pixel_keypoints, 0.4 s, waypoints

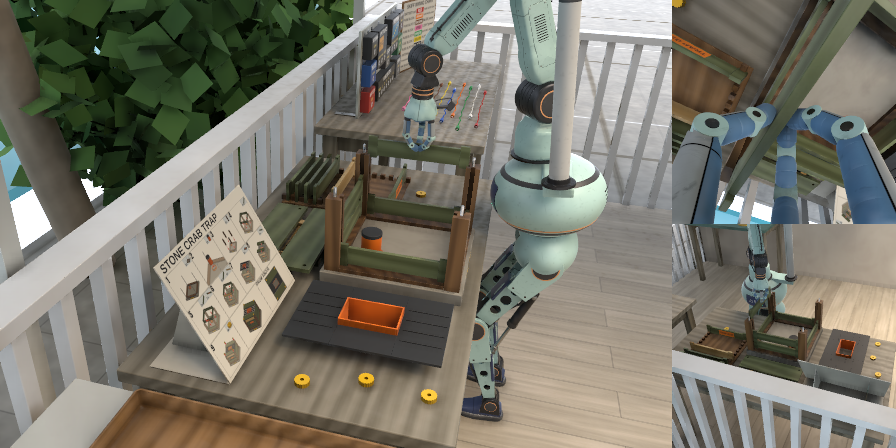R 236 -223 1844, -1 86 52, -28 49 -82, 5, tips 0 -16 146, 8 5 144, -4 5 145. Base. Camera 951, 3 -88 -47

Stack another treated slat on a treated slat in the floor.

R584329502581385500580389504t501518491i487492491m511485490
